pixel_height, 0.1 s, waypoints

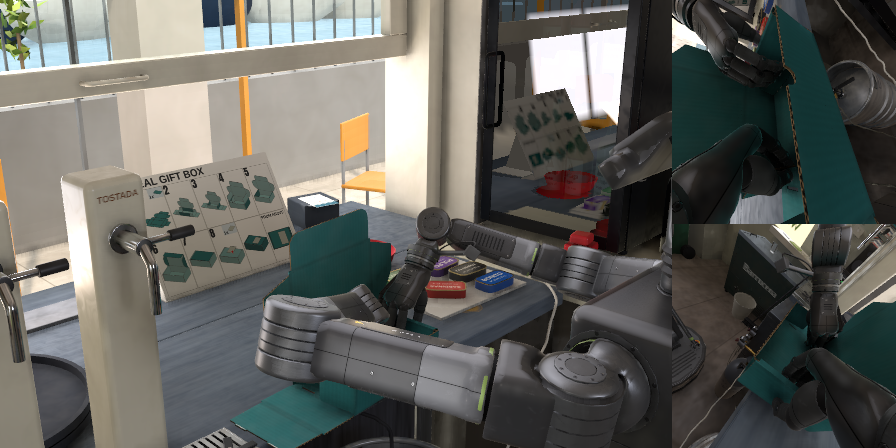R 128 684 1383, 0 100 0, -65 0 -76, 22, tips 16 33 123, 21 70 125, 4 70 125, -13 74 121, -28 70 109. L -29 705 1267, -50 86 9, -24 -4 -97, 0, tips 13 -40 125, 22 -53 125, 5 -52 125, -10 -43 56, -22 -41 51. Base. Camera 729, -1 31 95, 100 2 0

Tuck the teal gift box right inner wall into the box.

R407337044499500502483t501515495i500491498m500495499r500499500l500497500 L326377022500500500500t503471487i499511495m499514492r500500500l501501501 B500500500
